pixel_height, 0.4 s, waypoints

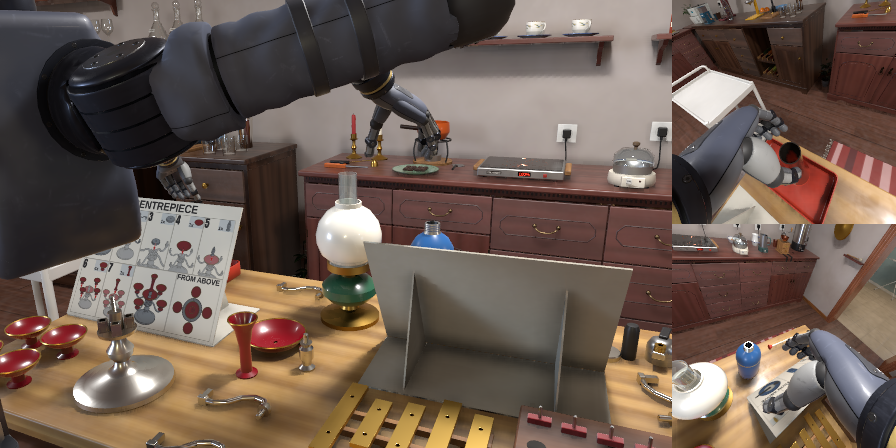R 105 153 962, -8 93 37, 97 0 23, 85, tips 15 -3 125, 21 96 126, 4 97 125, -12 97 122, -28 97 106. L -388 333 1406, 36 91 19, 46 0 -89, 61, tips 15 -9 124, 21 -85 126, 4 -85 125, -13 -86 122, -28 -88 110. Base. Camera 571, -1 29 96, 100 2 0

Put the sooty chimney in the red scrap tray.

R396148417500500500499t500500500i500500500m500500500r500500500l500500501 L174166313500500500516t500508500i500492500m500492500r500492500l500493498 B500500500
